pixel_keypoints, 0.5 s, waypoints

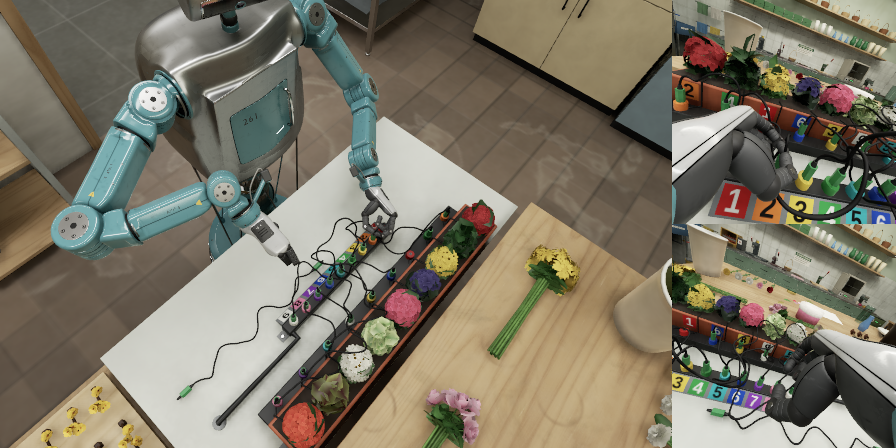R -107 65 995, 28 38 88, 55 69 -47, 12, tips 18 28 106, 18 66 108, 6 44 74. L 103 36 1167, -35 94 2, -93 -35 14, 0, tips 18 -38 105, 19 -52 107, 7 -45 63. Base. Camera 1945, 5 -50 -87

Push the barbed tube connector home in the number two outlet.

R428519496444540498452558495t500500500i500500500m500500500 L552457498533516498540520498t502485492i503513489m500501503 B500500500
